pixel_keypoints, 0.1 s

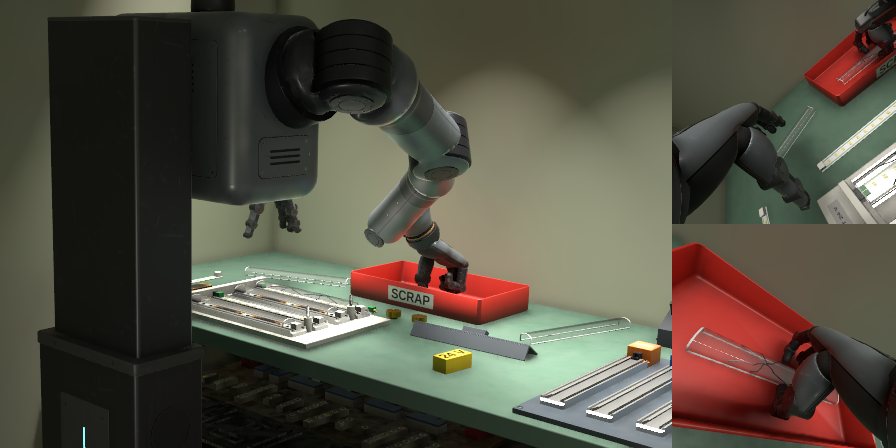R 204 152 1934, -2 99 10, 84 -4 54, 19, tips 17 22 108, 26 71 109, 6 44 70, -13 42 62. L -132 10 2024, -1 99 16, -73 10 -68, 96, tips 17 13 122, 29 -106 123, 6 -107 125, -18 -107 121. Base. Camera 1331, 2 -99 -16

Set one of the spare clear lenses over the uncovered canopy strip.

R605516499597608500609605498t500500500i500500500m500500504r500499503 L435419500t500500500m500500500 B500500500
